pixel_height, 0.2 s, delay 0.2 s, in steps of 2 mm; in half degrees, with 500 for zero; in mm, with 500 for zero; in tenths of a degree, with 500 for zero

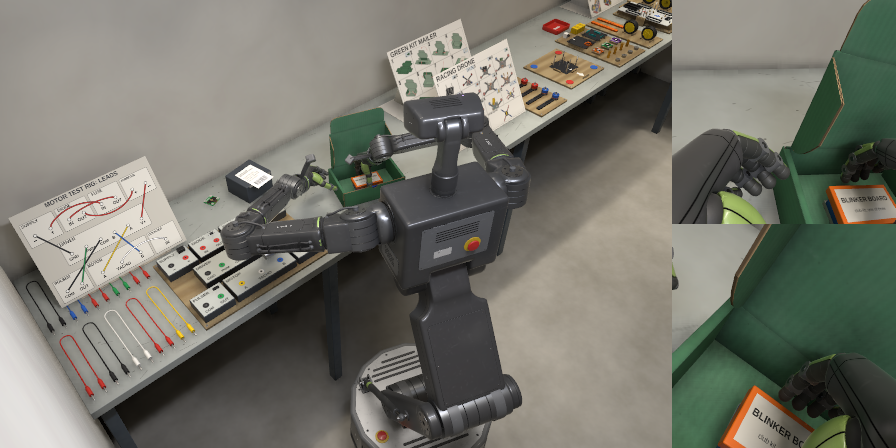R 57 1314 1587, 1 100 0, -36 1 93, 70, tips 15 4 125, 21 89 125, 4 90 125, -12 90 122, -27 92 108. L -64 1259 1512, 75 60 29, 40 -6 -91, 66, tips 15 -6 124, 21 -88 125, 4 -88 125, -12 -88 122, -26 -87 110. Base. Camera 2212, -2 69 72, 100 3 0

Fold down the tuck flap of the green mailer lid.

R363162485504500501501t500502500m500500500r500499500l500499500 L331179475500500500499t500500500i500500500m500500500r500500500l499496499 B500500500
